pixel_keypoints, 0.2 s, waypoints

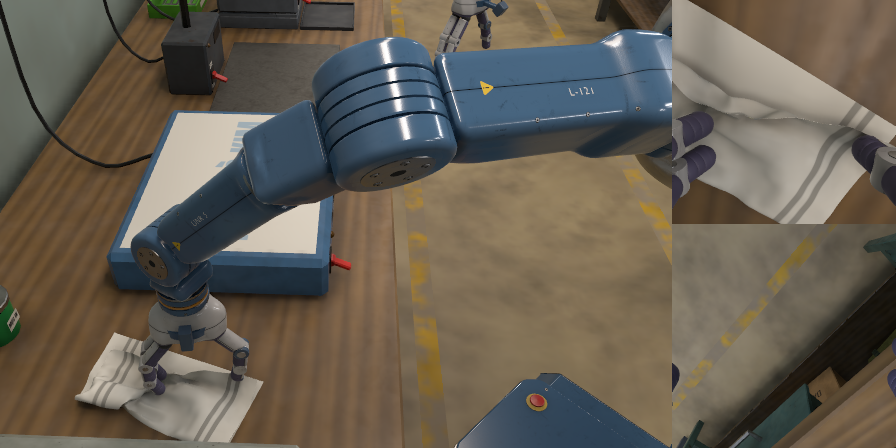R 274 -365 1368, -1 76 65, -73 44 -52, 126, tips 0 -75 146, 12 74 147, -12 74 147. L -185 202 861, -3 76 64, 99 -6 11, 85, tips 0 51 146, 12 -51 147, -12 -51 147. Camera 1549, 1 -76 -65

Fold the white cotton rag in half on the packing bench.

R635160500648228500605259500 L344617499387703501318719493t500496500i500512500m500512500
